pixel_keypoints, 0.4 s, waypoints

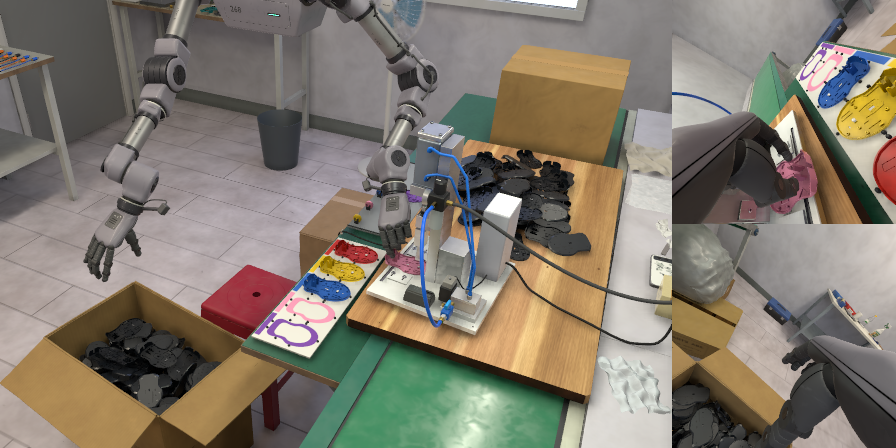R -542 100 1527, -11 81 57, -52 44 -73, 96, tips 15 -12 123, 26 105 124, 5 106 125, -16 106 122, -40 102 103. L 152 64 1533, 28 89 36, 30 -44 85, 12, tips 15 -28 124, 22 -65 126, 5 -44 74, -11 -40 66, -27 -37 60. Base. Camera 963, 2 -84 -53

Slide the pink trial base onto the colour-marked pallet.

R281500500302541500267575500 L548481504561541501558547507t500496500i499511499m500500501r500500500l500500500 B500500500
